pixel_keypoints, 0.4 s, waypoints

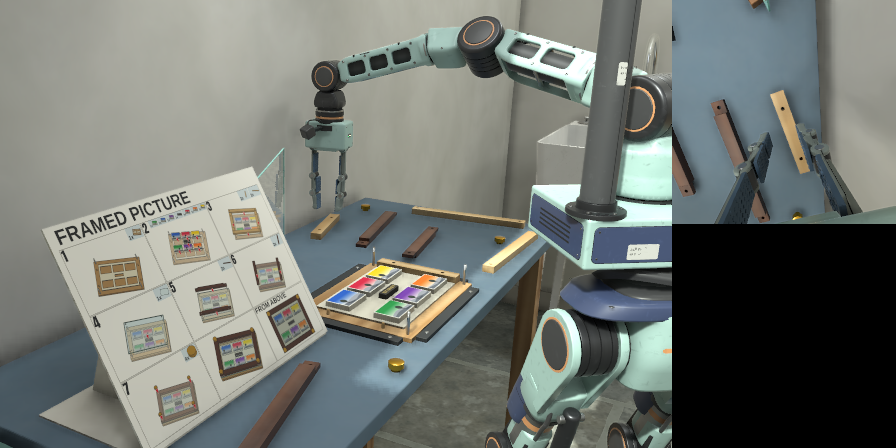R -19 -55 1698, -2 96 27, -94 -11 32, 40. Base. Camera 516, 2 -96 -29

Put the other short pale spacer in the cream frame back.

R489396508499474510475470508 B500500500
